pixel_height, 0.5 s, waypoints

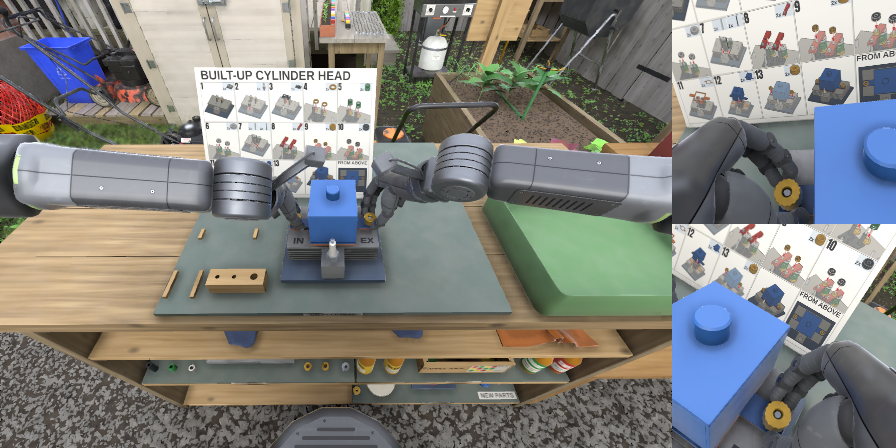R 72 401 390, -32 94 -7, -18 1 98, 24, tips 14 27 124, 24 66 125, 7 67 125, -10 40 60, -22 40 54. L -83 399 389, 32 94 14, 41 -1 -91, 27, tips 16 -25 125, 24 -67 126, 5 -67 124, -10 -40 61, -22 -40 54. Base. Head 0 45. Camera 496, 0 73 68, 100 0 0

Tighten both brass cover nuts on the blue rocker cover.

R370216096500444502501t501499500i500501500m500501500r500500504l500500503 L294217096500444501499t499500500i500500500m501500501r500500504l500501504
